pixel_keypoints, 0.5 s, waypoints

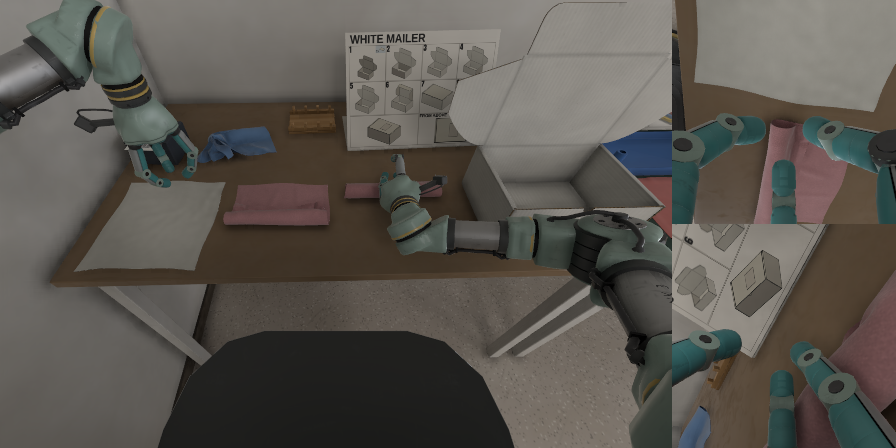R 143 -123 740, 0 -58 81, 0 81 58, 32, tips 0 -41 145, 12 7 155, -15 7 155. L -319 -100 576, -1 64 77, -64 -59 48, 31, tips 0 24 146, 20 -12 147, -20 -12 147. Base. Head 0 50. Camera 538, 0 -64 -77

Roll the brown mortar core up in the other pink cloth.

R562451531556400525552432530t500500500i500505500m499502500 L307338500t500500500i500500500m500500500 B500500500 E501500
